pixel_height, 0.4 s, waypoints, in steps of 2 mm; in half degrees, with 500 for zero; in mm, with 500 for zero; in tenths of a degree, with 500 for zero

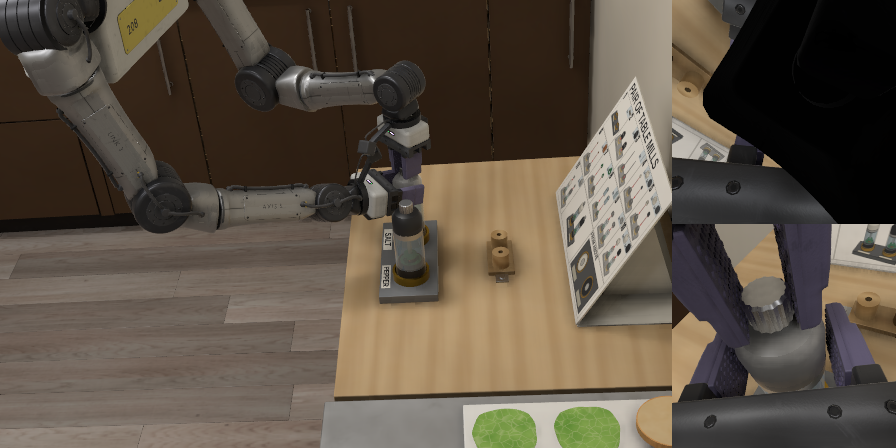R 12 1145 1750, 88 18 44, 45 0 -90, 58. L 12 1101 1751, 0 100 0, -58 0 81, 24. Base. Camera 2127, -6 57 82, 99 11 0

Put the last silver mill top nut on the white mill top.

R407186491500500500486 L405167512500500500490 B500500500
